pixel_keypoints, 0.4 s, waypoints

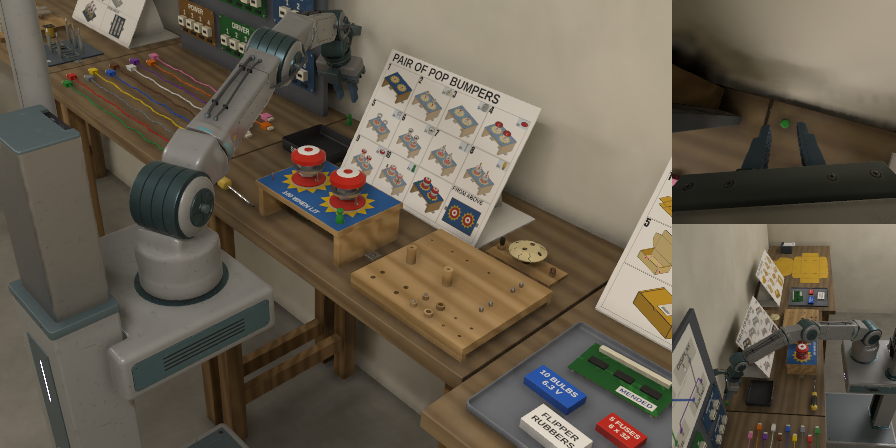R 29 -329 1971, 19 60 78, 87 26 -41, 30. Base. Camera 821, 1 -85 -53

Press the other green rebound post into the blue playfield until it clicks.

R507266513506315512523321512 B500500500
